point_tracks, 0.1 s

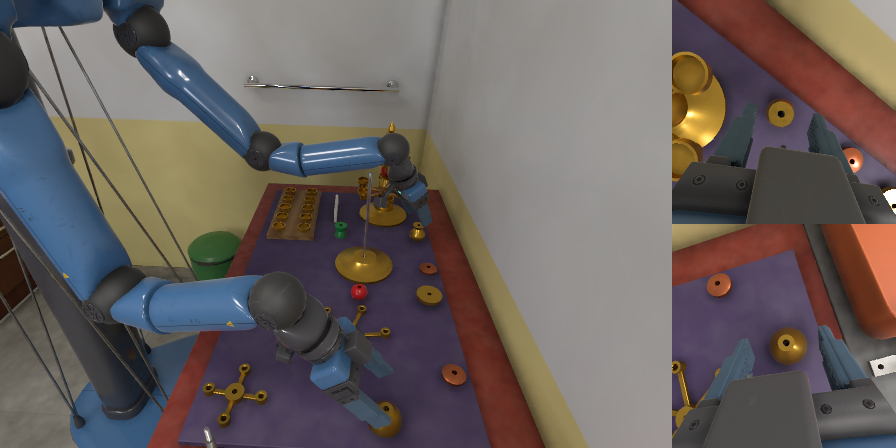R 67 256 557, 65 69 32, -15 53 -84, 72. L 220 -26 979, 41 64 65, 43 49 -75, 58. Base. Camera 596, 2 -84 -54
0: (327.5, 345.2, 0.519)
1: (380.7, 366.0, 0.595)
2: (377.4, 421.4, 0.518)
10: (404.8, 181.3, 0.901)
11: (426.6, 220.6, 0.950)
12: (408.9, 206.7, 1.009)
base: (0.000, 0.000, 0.000)

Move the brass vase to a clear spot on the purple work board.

0: (327.0, 345.1, 0.519)
1: (380.3, 365.9, 0.595)
2: (376.9, 421.3, 0.518)
10: (404.9, 185.0, 0.909)
11: (426.4, 223.6, 0.958)
12: (408.4, 210.0, 1.017)
